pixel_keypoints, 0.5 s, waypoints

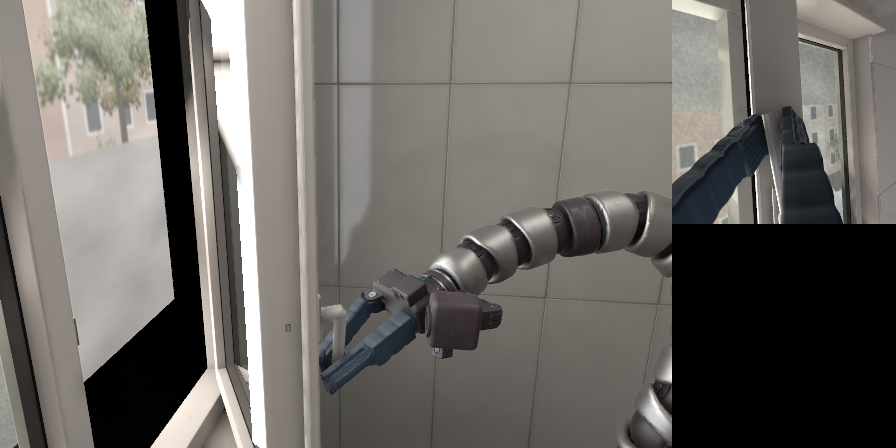R -7 196 674, -77 50 -40, 59 32 -74, 14. Camera 1622, -1 -96 -28

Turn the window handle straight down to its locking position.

R565662480497742452507749465
